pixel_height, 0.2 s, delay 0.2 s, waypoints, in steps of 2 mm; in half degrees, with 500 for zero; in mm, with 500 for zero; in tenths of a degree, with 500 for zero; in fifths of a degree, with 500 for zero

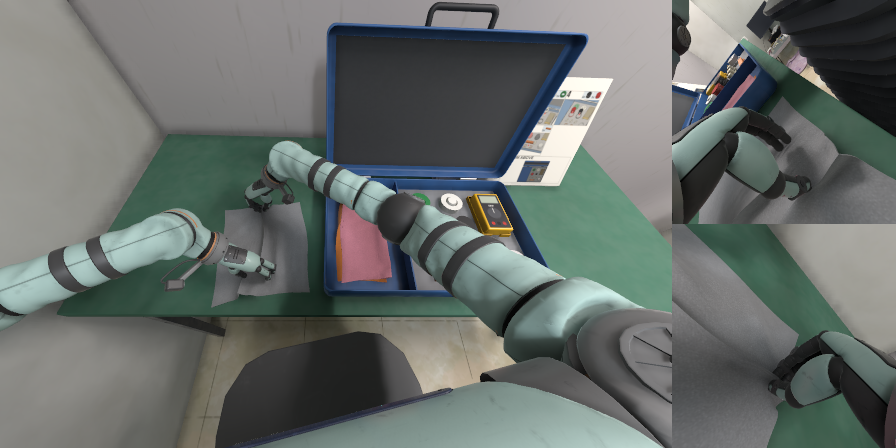R -194 532 383, 0 100 0, -100 0 -2, 0, tips 14 35 103, 17 47 104, 4 47 104. L -173 522 182, 1 100 0, -100 1 0, 44, tips 13 -11 104, 18 -67 106, 4 -67 105. Base. Head -12 49. Camera 1324, 3 85 53, 100 -3 0

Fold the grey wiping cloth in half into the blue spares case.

R262208395t501510496i499492497m500498499 L256268401499501501499t500500500i500500500m500500500 B500500500
